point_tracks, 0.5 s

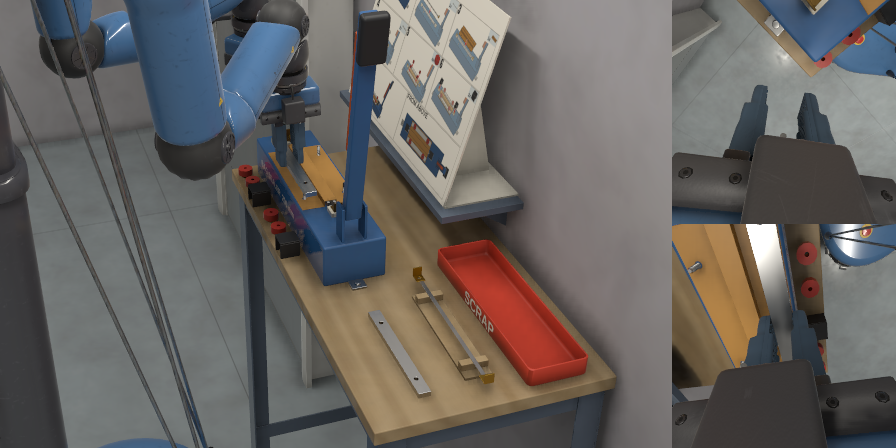R -74 -110 1781, 2 84 54, -95 19 -26, 17. L -140 -218 1942, 0 85 53, -58 43 -69, 30. Base. Camera 974, 0 -85 -53
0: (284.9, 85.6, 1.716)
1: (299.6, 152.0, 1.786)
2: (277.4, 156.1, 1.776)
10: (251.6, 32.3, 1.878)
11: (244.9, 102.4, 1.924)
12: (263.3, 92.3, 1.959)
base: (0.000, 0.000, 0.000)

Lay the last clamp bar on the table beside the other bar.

0: (284.2, 122.2, 1.614)
1: (304.4, 189.1, 1.685)
2: (286.8, 194.1, 1.679)
10: (254.5, 35.1, 1.869)
11: (247.2, 105.3, 1.916)
12: (266.7, 95.4, 1.949)
